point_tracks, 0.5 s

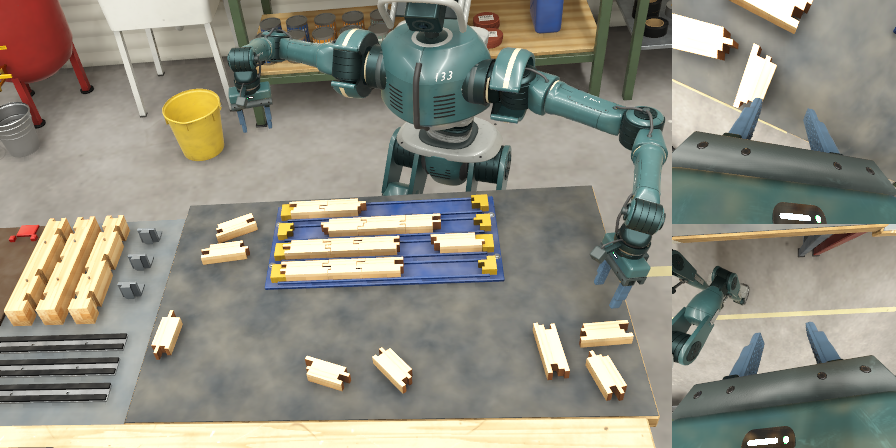R -219 -274 2060, 11 73 68, -99 16 -1, 59. L 578 142 1578, -10 75 65, -21 -65 73, 59. Base. Camera 1332, -12 -72 -68
0: (247.8, 87.5, 1.979)
1: (270.2, 122.0, 2.060)
2: (242.0, 126.6, 2.059)
10: (627.0, 248.7, 1.500)
11: (598.2, 276.8, 1.607)
12: (616.0, 303.6, 1.549)
base: (0.000, 0.000, 0.000)

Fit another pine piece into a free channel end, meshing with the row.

0: (247.8, 87.5, 1.979)
1: (270.2, 122.0, 2.060)
2: (242.0, 126.7, 2.059)
10: (632.8, 280.8, 1.483)
11: (603.2, 305.4, 1.592)
12: (614.4, 334.4, 1.533)
